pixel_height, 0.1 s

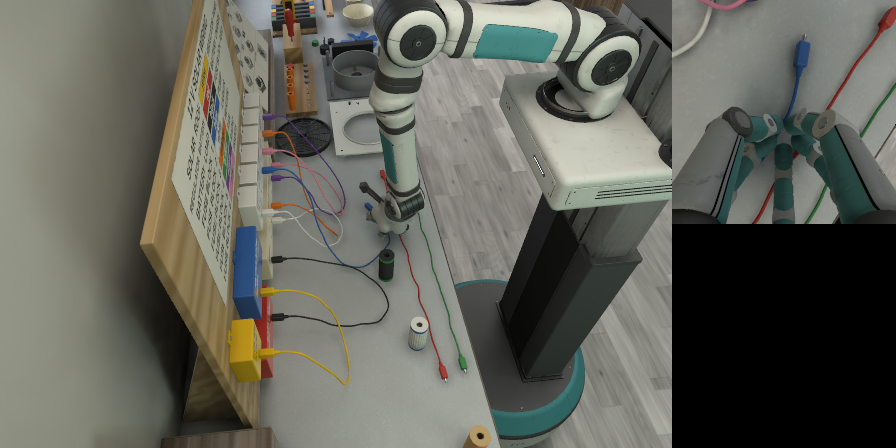R 83 1022 872, -12 86 49, 99 16 -4, 17, tips 0 -15 146, 14 -5 146, 9 12 147, -12 15 148, -14 -4 146. Base. Camera 1059, -4 76 65, 100 5 0

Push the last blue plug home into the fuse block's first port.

R382214060507494502519t500489500i511496500m507510500r496506499l489496501 B500500500
